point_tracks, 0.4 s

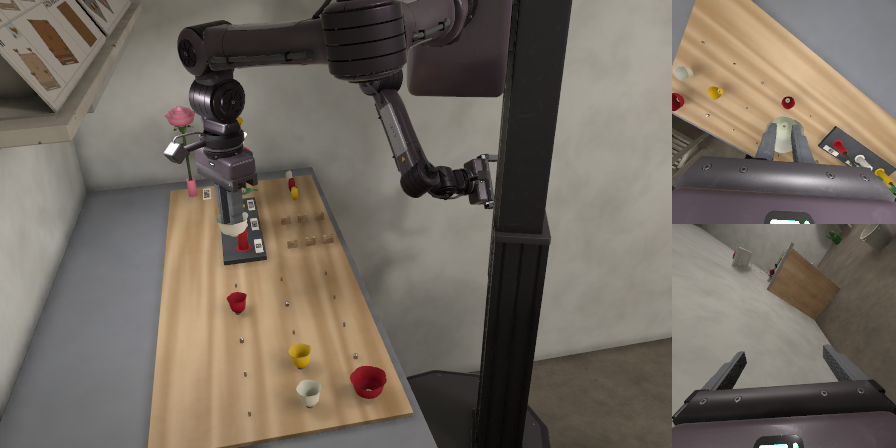R 456 -113 1623, 92 -4 39, 12 98 -17, 110. L -176 -9 1040, 3 89 46, -66 -33 68, 20. Base. Camera 1552, -4 -89 -46
0: (470.1, 180.9, 1.576)
1: (504.1, 156.4, 1.634)
2: (512.4, 204.1, 1.611)
10: (222.8, 151.0, 0.984)
11: (224.5, 214.1, 1.053)
12: (237.5, 221.8, 1.026)
base: (0.000, 0.000, 0.000)

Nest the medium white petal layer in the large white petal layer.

0: (470.2, 180.9, 1.576)
1: (504.1, 156.4, 1.634)
2: (512.5, 204.1, 1.611)
10: (220.7, 104.2, 1.040)
11: (222.5, 166.9, 1.110)
12: (235.2, 173.2, 1.082)
